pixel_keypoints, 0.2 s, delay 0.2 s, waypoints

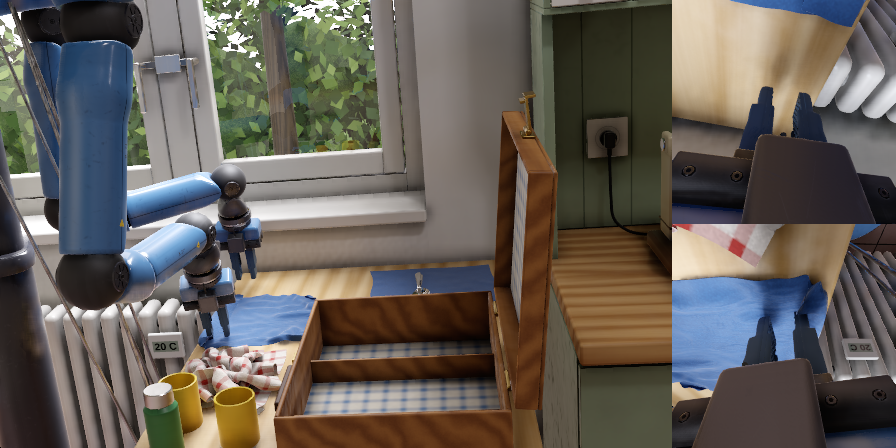R -225 200 1647, 12 82 56, -98 17 -4, 20. L -198 106 1904, 12 86 49, -99 8 9, 22. Base. Camera 659, -10 -95 -28

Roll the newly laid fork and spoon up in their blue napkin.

R374563498395639494375647489 L402482496402554495420552496 B500500500
